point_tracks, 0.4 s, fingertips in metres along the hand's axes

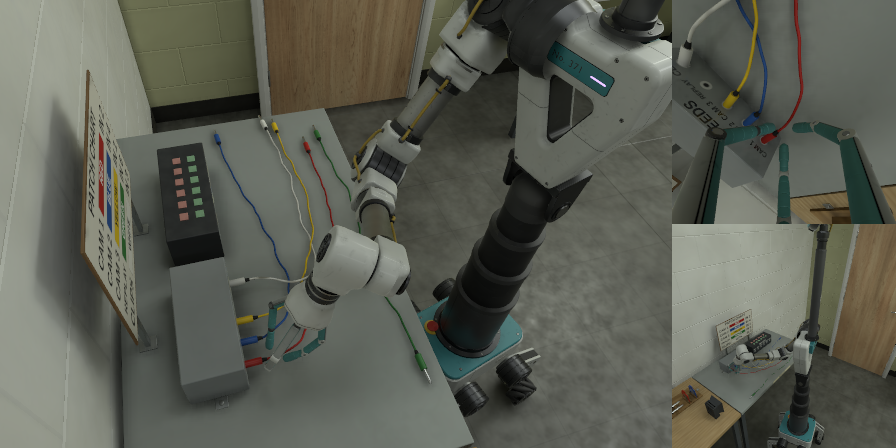R -111 244 914, -43 67 60, 54 73 -42, 30, tips 0 -22 200, 18 11 200, -19 11 200. Base. Camera 920, 4 -64 -77
0: (300.1, 318.2, 0.841)
1: (268.7, 342.7, 0.924)
2: (281.9, 365.4, 0.903)
3 thumb: (0.000, -0.022, 0.200)
4 index: (0.018, 0.011, 0.200)
5 middle: (-0.019, 0.011, 0.200)
base: (0.000, 0.000, 0.000)

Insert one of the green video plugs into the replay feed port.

0: (354.1, 290.6, 0.839)
1: (318.6, 332.9, 0.900)
2: (341.7, 348.3, 0.887)
